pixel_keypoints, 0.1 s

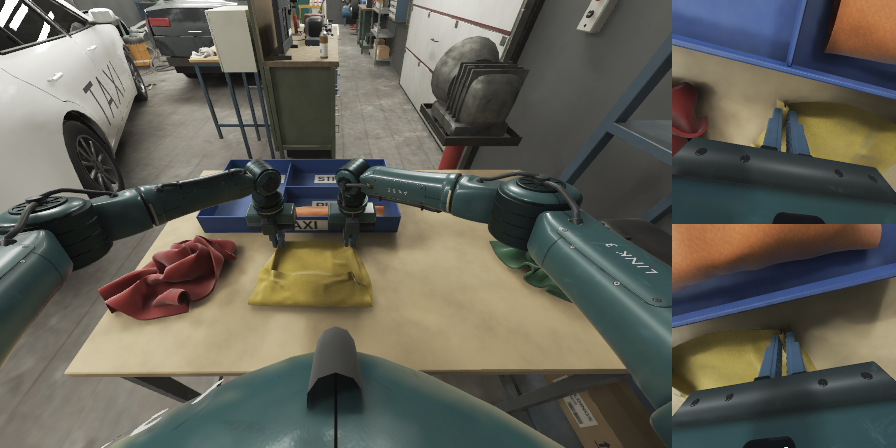R 38 47 657, 0 70 71, 100 -1 1, 8. L -154 49 654, 0 70 71, 100 0 1, 8. Base. Head 0 45. Camera 525, 0 -71 -71

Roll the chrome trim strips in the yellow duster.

R516468460510521465518520464 L430468462443521466436521466 B500500500
